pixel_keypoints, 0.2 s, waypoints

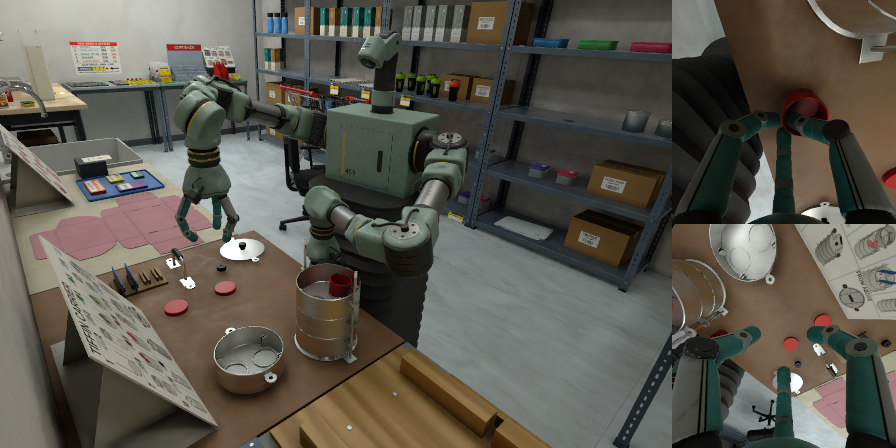R -262 16 840, -4 90 43, -88 -23 41, 59, tips 0 -38 147, 32 19 146, -32 19 146. L -40 162 1079, -3 90 44, -48 37 -80, 10, tips 0 13 147, 12 -7 147, -11 -6 147. Base. Camera 1499, 4 -90 -43

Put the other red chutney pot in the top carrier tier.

R370429500389515502363504498t500500500i500500500m500500500 L485530500483590504486584496t500495500i497502500m505503500 B500500500
